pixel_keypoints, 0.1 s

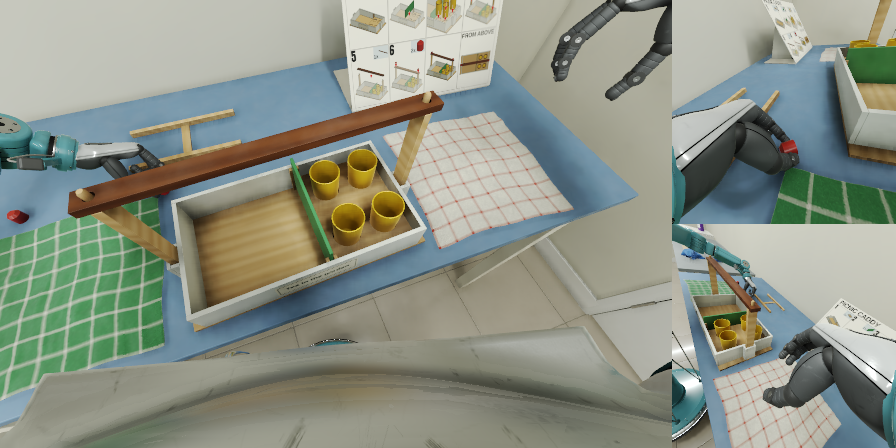R 348 -198 362, -25 73 64, -81 -52 27, 52, tips 15 13 124, 21 80 125, 4 80 125. L -383 -81 572, 48 66 57, -54 74 -40, 9, tips 15 -31 124, 15 -64 125, 7 -45 64. Base. Camera 492, 0 -47 -88

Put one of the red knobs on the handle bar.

R845122500782299498722269502t500499500i500500500m500500500 L269372497320447500327437494t500493498i501506498m500500500
